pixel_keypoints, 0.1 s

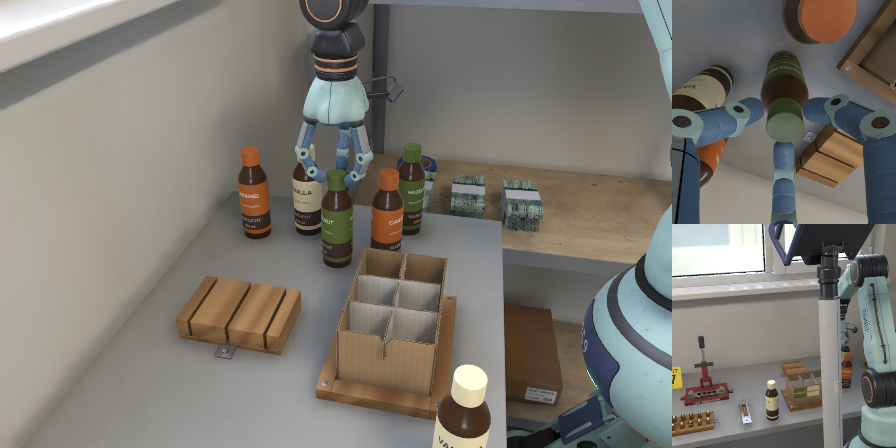R 2 -80 840, 1 85 53, -23 52 -82, 35, tips 0 -26 146, 22 13 145, -22 12 145. Base. Camera 1399, -1 -84 -54

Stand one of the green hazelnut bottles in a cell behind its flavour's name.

R499312503503414501496436506t500502501i498499501m502499501 B500500500
